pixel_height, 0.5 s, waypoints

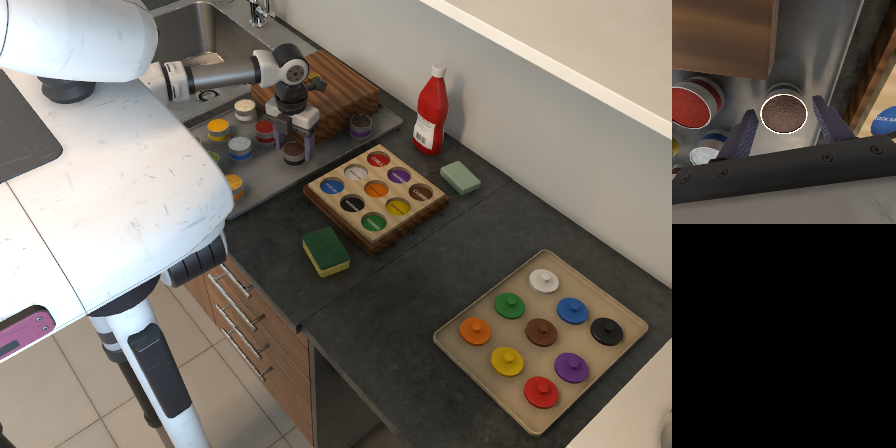R -87 908 1037, 0 100 0, 86 0 -51, 68. Base. Camera 951, 1 75 67, 100 -1 0

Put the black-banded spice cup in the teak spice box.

R294151035500500500463 B500500500
